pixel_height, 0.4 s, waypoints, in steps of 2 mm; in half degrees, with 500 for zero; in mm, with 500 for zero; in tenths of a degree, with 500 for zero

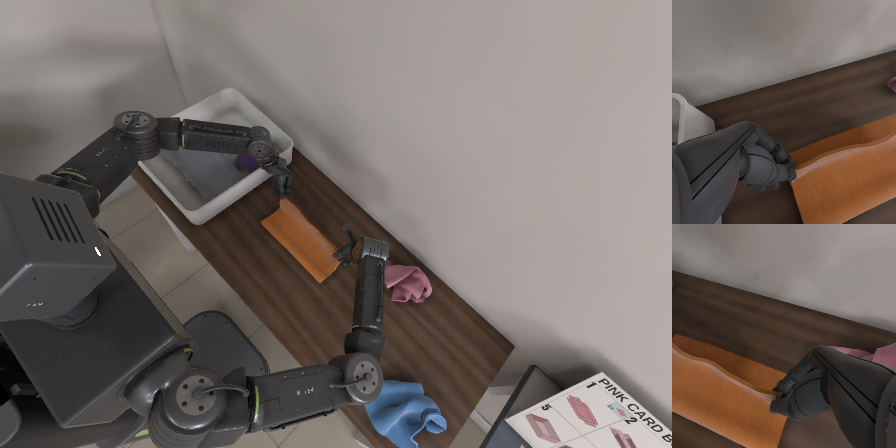R 128 950 387, -65 76 1, 64 53 56, 1, tips 11 28 106, 17 41 105, 3 41 105, -10 39 103, -23 39 92. L -49 948 575, 3 76 -64, -55 -53 -65, 0, tips 13 -37 105, 19 -45 106, 3 -41 105, -11 -38 102, -23 -40 92. Base. Camera 1828, 11 89 45, 99 -13 0

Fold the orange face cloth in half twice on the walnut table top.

R335253444501496497499t504521492i499491496m500496497r500500499l500501500 L280195444503504500500t501483493i498512495m501504498r500499501l500500500 B500500500
